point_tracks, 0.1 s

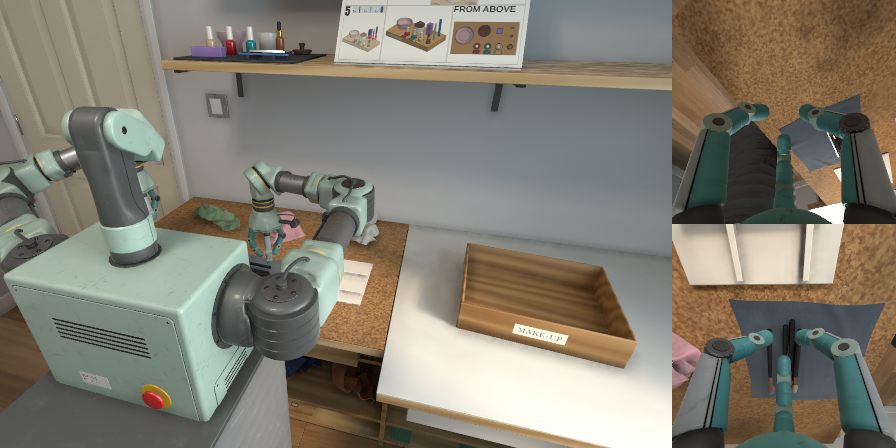R -198 87 1083, -1 88 48, -71 33 -62, 30, tips 0 -23 146, 20 11 147, -20 11 147. L -542 -12 1056, 0 88 48, 26 -46 85, 40, tips 0 28 147, 24 -14 146, -24 -14 146. Base. Camera 666, 1 -88 -47
0: (263.7, 216.3, 1.026)
1: (274.1, 249.6, 1.098)
2: (259.9, 256.1, 1.067)
3: (0.000, -0.023, 0.146)
4: (0.020, 0.011, 0.147)
5: (-0.020, 0.011, 0.147)
10: (133.8, 179.5, 0.998)
11: (151.7, 214.3, 1.081)
12: (137.2, 223.7, 1.030)
13: (0.000, 0.028, 0.147)
14: (0.024, -0.014, 0.146)
15: (-0.024, -0.014, 0.146)
base: (0.000, 0.000, 0.000)

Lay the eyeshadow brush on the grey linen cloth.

0: (273.2, 216.4, 1.022)
1: (283.7, 250.4, 1.092)
2: (268.2, 255.8, 1.066)
5: (-0.021, 0.012, 0.147)
10: (133.8, 179.6, 0.998)
11: (151.7, 214.3, 1.081)
12: (137.2, 223.8, 1.030)
14: (0.025, -0.014, 0.147)
15: (-0.024, -0.014, 0.147)
